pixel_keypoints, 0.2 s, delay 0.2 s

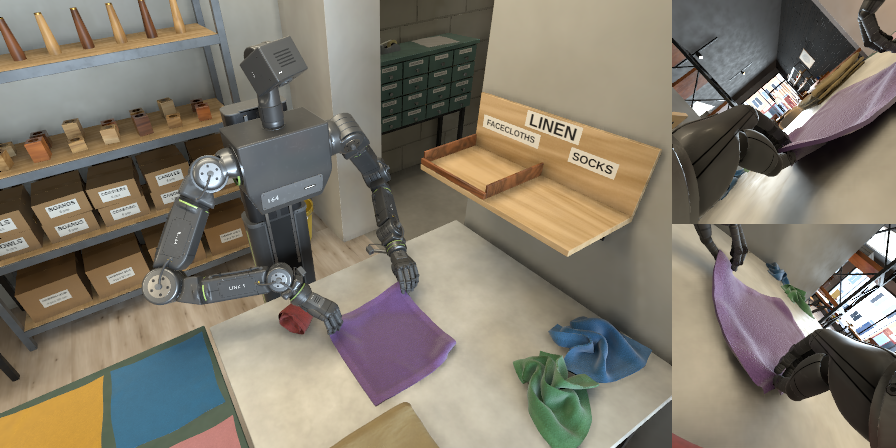R -9 276 1101, 26 83 50, 89 -1 -46, 1, tips 13 35 103, 17 49 105, 3 49 104, -11 45 102, -23 47 92. L 199 194 1186, 17 98 -6, -8 8 99, 1, tips 13 -35 103, 17 -48 105, 4 -49 104, -11 -45 102, -23 -47 91. Base. Camera 907, -8 -81 -58

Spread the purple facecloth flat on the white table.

R481599527489645528493646532t501506498i500496499m500500500r500501500l500500500 L555535524560594523561595531t500494498i500505499m500501500r500499500 B500500500
